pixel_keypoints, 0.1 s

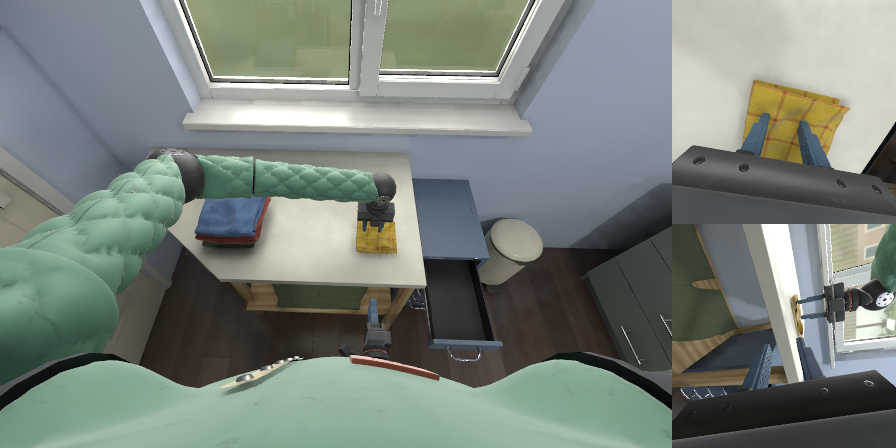R 107 244 852, 3 -74 67, 1 -67 -74, 35. L 123 13 977, 0 53 85, 100 5 -3, 40. Base. Head 0 57. Camera 1638, 0 -54 -84

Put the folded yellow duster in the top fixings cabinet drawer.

R537684501 L539474501544505501526504501 B500500500 E500500
